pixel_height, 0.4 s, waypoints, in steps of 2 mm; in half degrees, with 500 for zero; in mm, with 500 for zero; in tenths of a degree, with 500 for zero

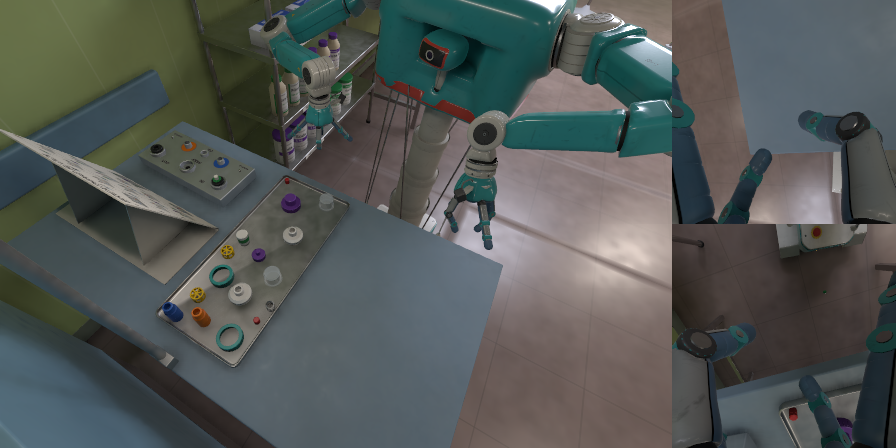R -27 647 798, 1 100 -1, -4 -1 -100, 53, tips 0 -38 123, 93 0 111, 0 28 123, -93 0 111. L 314 573 419, 3 91 -42, -100 1 -5, 36, tips 0 25 124, 96 0 108, 0 -24 123, -96 0 108. Base. Camera 1578, 3 81 59, 100 -3 0

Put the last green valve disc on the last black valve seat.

R322139440500528499482t500511499i503500497m500490498r497500497 L466226502499501500501i499500500m500499500r500500500 B500500500
